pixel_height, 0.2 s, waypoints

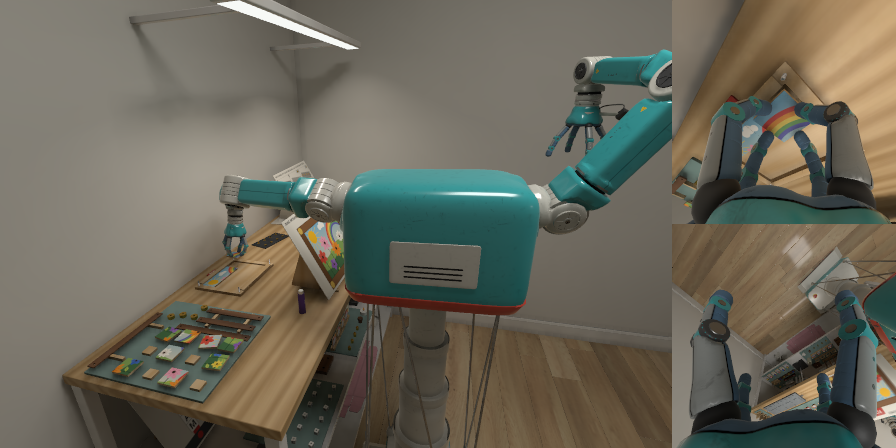R 675 190 1010, 0 100 0, -98 0 22, 126, tips 0 -73 123, 72 0 123, 0 72 123, -72 0 123. L -432 593 1308, -12 99 -6, 31 10 95, 37, tips 0 24 122, 27 0 123, 0 -26 122, -26 0 123. Base. Camera 654, -1 35 94, 100 4 0

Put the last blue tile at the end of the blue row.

R577152464i500500500r500500500 L235252058500500500485t500496499i491500497m500509497r508500498 B500500500
